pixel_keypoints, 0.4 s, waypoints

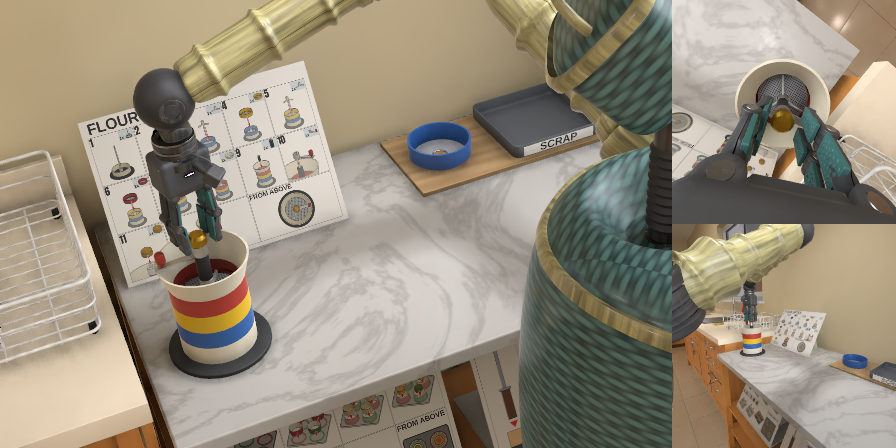R -215 11 1701, 11 81 58, -81 41 -42, 40. Camera 1208, -11 -81 -58

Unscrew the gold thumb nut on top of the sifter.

R344411500377512488341508513
